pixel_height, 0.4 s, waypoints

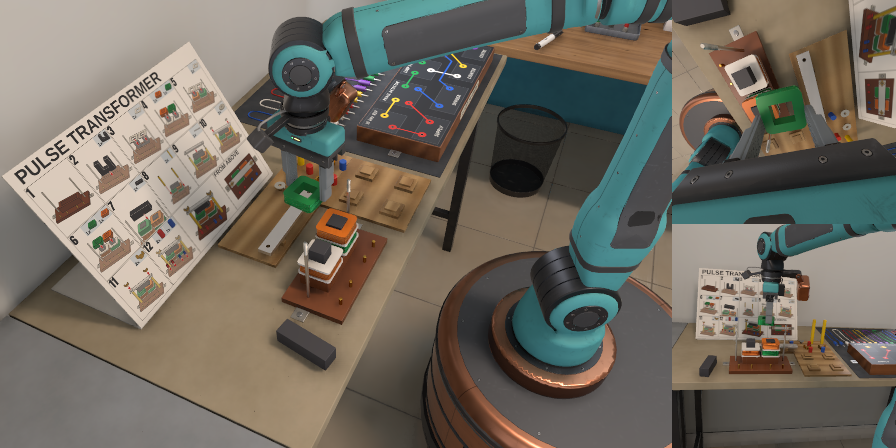R -47 581 674, 0 100 0, -84 0 54, 55. Camera 726, 0 70 71, 100 0 0

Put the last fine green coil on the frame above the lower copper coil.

R320226117500485500490
